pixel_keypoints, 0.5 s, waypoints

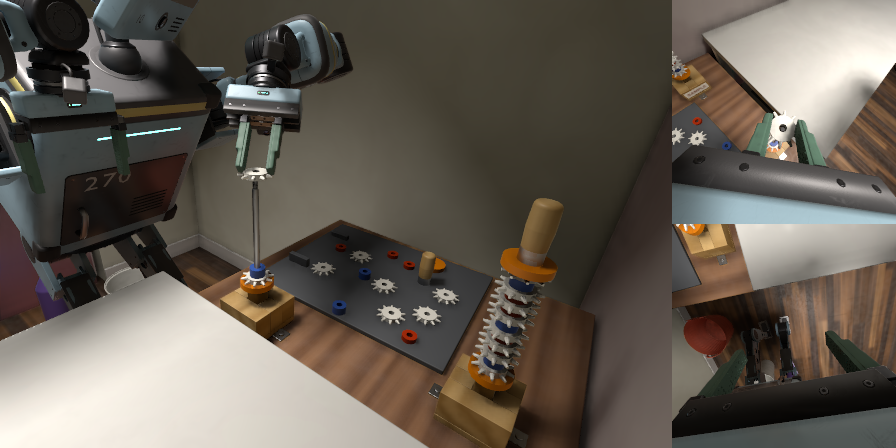R -387 -75 561, -7 90 43, -56 32 -76, 110. L -116 -88 533, -6 94 -34, -100 -7 -2, 32. Base. Camera 1208, 7 -90 -43

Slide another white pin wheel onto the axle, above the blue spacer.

L430397566407495571434498571 B500500500
